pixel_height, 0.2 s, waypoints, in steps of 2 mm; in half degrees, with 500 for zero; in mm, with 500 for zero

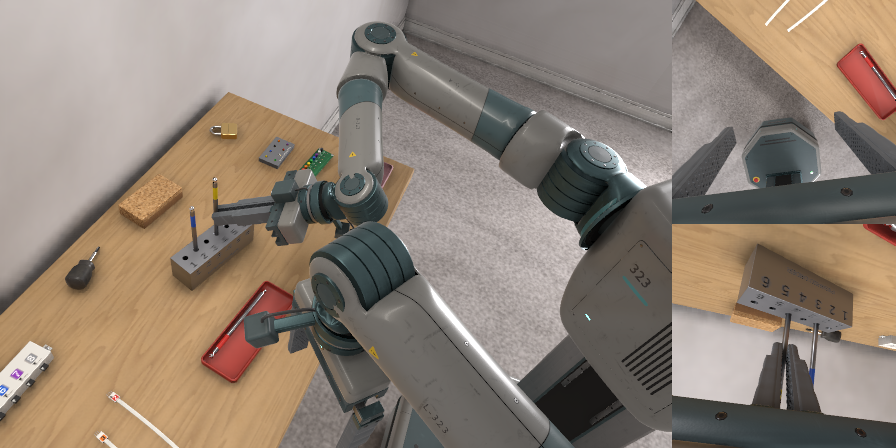R -85 726 602, -85 50 18, -20 0 -98, 7. L 80 622 254, 0 100 0, -44 0 90, 128. Camera 1689, 12 76 64, 99 -16 0

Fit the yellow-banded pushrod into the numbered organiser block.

R222216478500500500493 L320391534500500500500
